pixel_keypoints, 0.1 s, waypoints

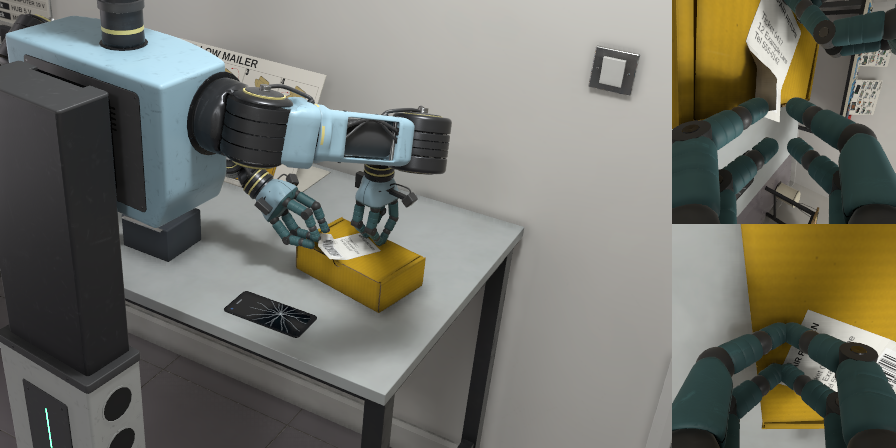R 76 23 1790, -5 87 50, -67 34 -66, 0, tips 19 -3 129, 19 6 130, -19 2 129, -19 -7 129. L -39 20 1733, 75 66 -8, 48 -62 -62, 12, tips 19 9 132, 19 -19 131, -19 -12 131, -19 11 131. Base. Camera 986, 5 -87 -50

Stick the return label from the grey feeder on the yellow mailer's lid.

R542441501542517502534523500t500526481i500460466m500463467r500538469 L432455500482509502475521500t500496500i500500500m500506500r500494500 B500500500
